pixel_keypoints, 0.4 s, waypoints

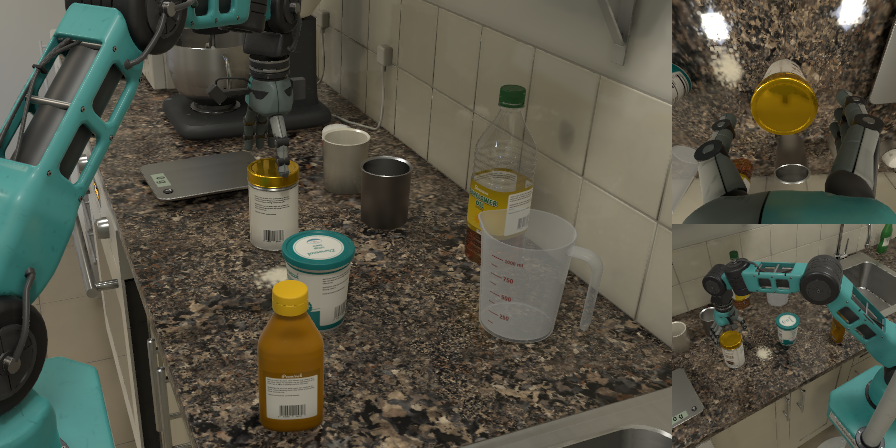R -100 -107 1229, -2 89 45, -37 -42 82, 104, tips 0 -60 121, 19 58 123, 0 60 123, -19 58 123. Camera 611, 2 -89 -45

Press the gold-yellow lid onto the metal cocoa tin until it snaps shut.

R424244467440384465414342471t500496500i500505500m500503500r500505500
